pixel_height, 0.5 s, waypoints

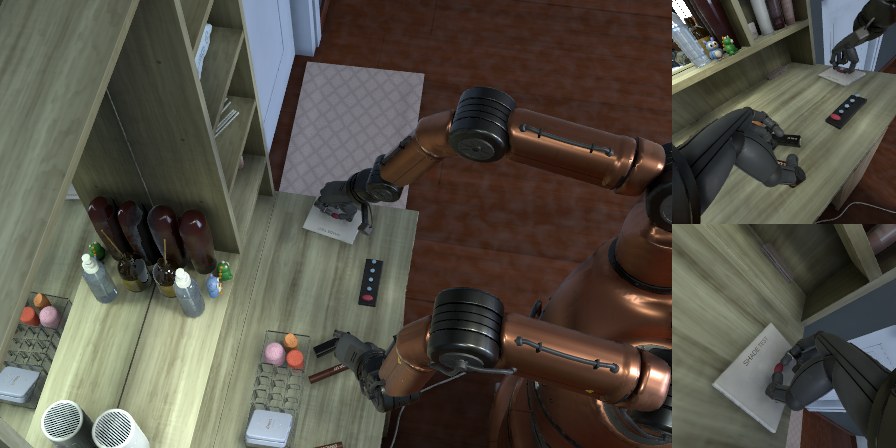R -55 1686 968, -1 100 0, -92 -1 38, 6, tips 15 25 90, 15 51 92, 5 36 56, -9 35 50. L -3 1623 661, 22 86 45, 90 0 -44, 19, tips 13 -17 90, 14 -62 91, 5 -36 62, -9 -34 56. Camera 1693, -3 87 49, 100 3 0

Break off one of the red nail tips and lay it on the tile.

R334215006500500500502t500498500i500502500m500500500r500500500 L362342070t500500500i499500500m500500500r500500500
